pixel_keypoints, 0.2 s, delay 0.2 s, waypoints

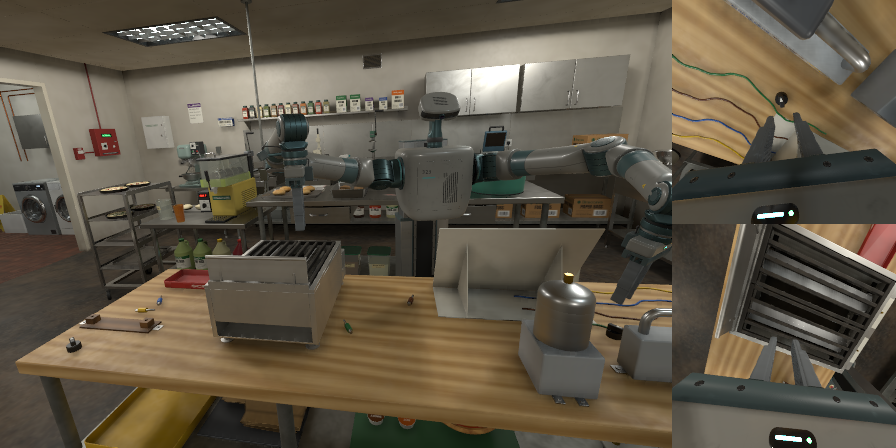R -100 1 917, 5 96 27, -4 -27 96, 28. L 714 178 817, -5 89 45, -87 18 -47, 35. Base. Camera 553, -6 -96 -27

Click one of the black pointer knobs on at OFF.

R460435500463502501464495500 L802573518 B500500500
